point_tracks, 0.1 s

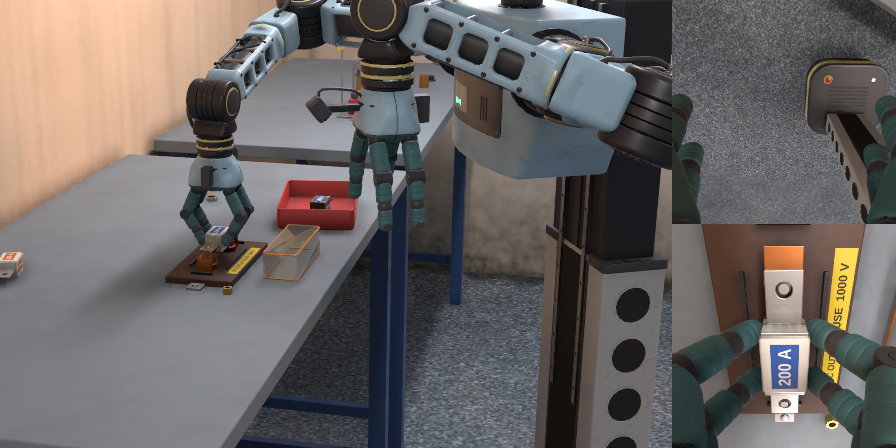R -193 16 1825, 0 95 30, 97 7 -21, 24, tips 19 -20 130, 19 20 130, -19 20 130, -19 -20 130. L 56 -26 1286, 0 95 30, -24 -29 93, 112, tips 19 66 131, 19 -66 131, -19 -66 131, -19 66 131. Base. Camera 1466, 0 -95 -30
0: (214.6, 161.3, 1.789)
1: (204.0, 231.8, 1.830)
2: (229.8, 233.7, 1.821)
3: (0.019, -0.020, 0.130)
4: (0.019, 0.020, 0.130)
5: (-0.019, 0.020, 0.130)
6: (-0.019, -0.020, 0.130)
10: (385.6, 97.5, 1.250)
11: (368.9, 185.9, 1.347)
12: (401.0, 217.1, 1.225)
13: (0.019, 0.066, 0.131)
14: (0.019, -0.066, 0.131)
15: (-0.019, -0.066, 0.131)
16: (-0.019, 0.066, 0.131)
base: (0.000, 0.000, 0.000)

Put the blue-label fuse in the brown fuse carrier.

0: (214.6, 165.8, 1.792)
1: (208.4, 236.4, 1.831)
2: (225.3, 237.7, 1.825)
3: (0.019, -0.008, 0.126)
4: (0.019, -0.002, 0.121)
5: (-0.019, -0.001, 0.121)
6: (-0.019, 0.001, 0.122)
10: (385.5, 97.6, 1.250)
11: (368.8, 185.9, 1.347)
12: (400.9, 217.3, 1.225)
